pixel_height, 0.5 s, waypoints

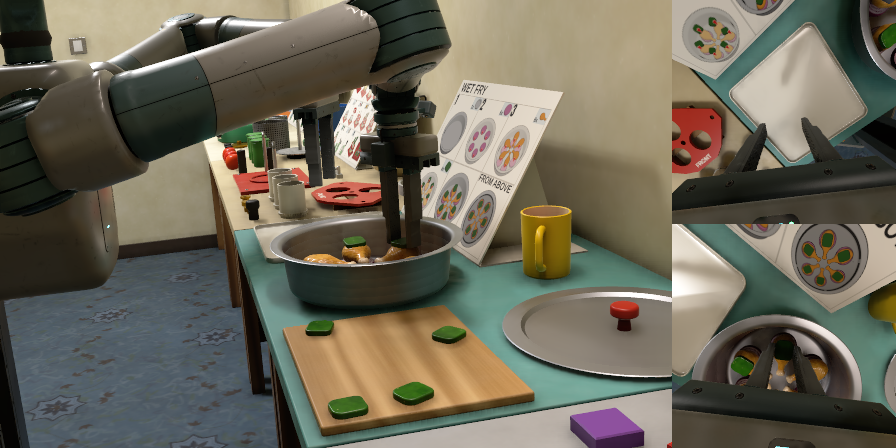R 83 335 1240, 0 100 0, 66 0 -75, 33. L -47 278 1527, 0 100 0, -33 0 -95, 64. Base. Camera 391, -2 24 97, 100 7 0

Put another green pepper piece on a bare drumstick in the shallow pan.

R402233062500500500519 L322175112500500499500 B499499500
